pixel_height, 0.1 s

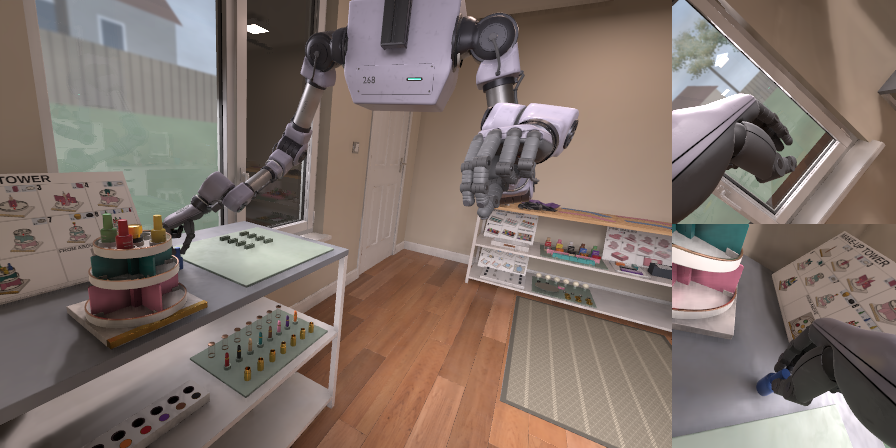R -443 330 869, -6 100 -3, -89 -7 -45, 8, tips 15 33 124, 21 56 125, 5 56 125, -11 40 64, -27 38 58. L 187 55 388, -33 82 -47, 69 54 48, 15, tips 15 -32 124, 22 -62 125, 5 -62 125, -11 -40 66, -27 -38 60. Base. Camera 390, 2 24 97, 100 -8 0

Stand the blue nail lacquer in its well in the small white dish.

R176249059500500500492t503529487i499485493m500486492r500500497l500500498 L479202335500500500501t500500499i500500500m500500500r500500500l500500500
